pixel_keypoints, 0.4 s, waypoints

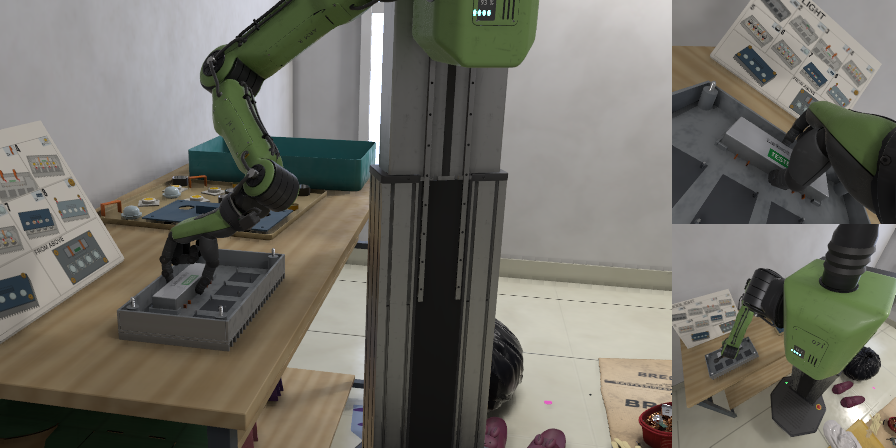R -248 94 1156, -23 92 32, -95 -28 11, 22, tips 16 21 124, 16 70 125, 6 45 62, -10 43 56. Base. Camera 461, 2 -96 -28

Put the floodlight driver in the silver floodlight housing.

R362484500360588501340579500t500499500i500500500m500500500r500500500 B500500500
